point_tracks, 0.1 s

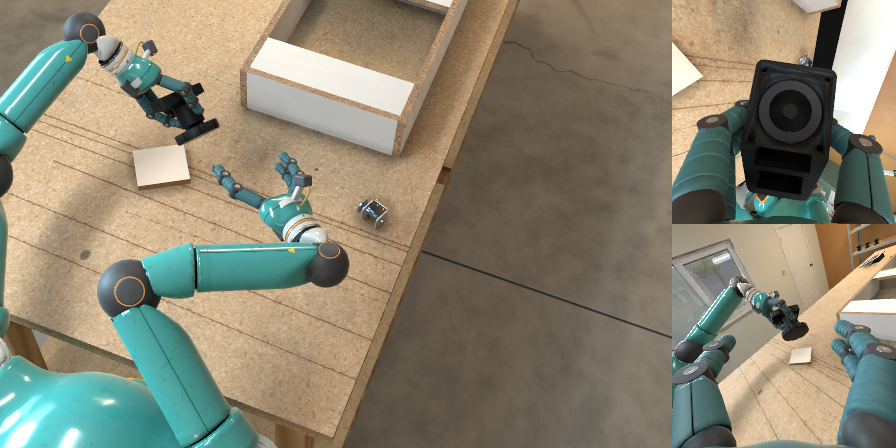R -139 -93 1567, -53 -67 53, 78 -14 61, 110, tips 0 -64 146, 12 63 147, -12 62 147. L -283 -207 1751, 67 54 51, 70 -23 -67, 38, tips 0 33 145, 12 -22 146, -12 -23 147. Camera 1569, 7 -58 -81
0: (288.1, 214.6, 1.504)
1: (219.2, 171.4, 1.528)
2: (283.7, 163.6, 1.607)
3: (0.000, -0.064, 0.146)
4: (0.012, 0.063, 0.147)
5: (-0.012, 0.062, 0.147)
10: (134.5, 72.7, 1.690)
11: (193.7, 107.5, 1.731)
12: (175.2, 117.2, 1.771)
13: (0.000, 0.033, 0.145)
14: (0.012, -0.022, 0.146)
15: (-0.012, -0.023, 0.147)

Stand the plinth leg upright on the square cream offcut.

0: (288.4, 215.2, 1.502)
1: (219.1, 172.0, 1.526)
2: (284.0, 164.1, 1.605)
3: (0.000, -0.065, 0.146)
4: (0.012, 0.064, 0.147)
5: (-0.012, 0.063, 0.147)
10: (129.1, 76.2, 1.696)
11: (183.5, 111.7, 1.757)
12: (168.7, 115.8, 1.785)
13: (0.000, 0.004, 0.135)
14: (0.012, 0.003, 0.137)
15: (-0.012, 0.004, 0.136)
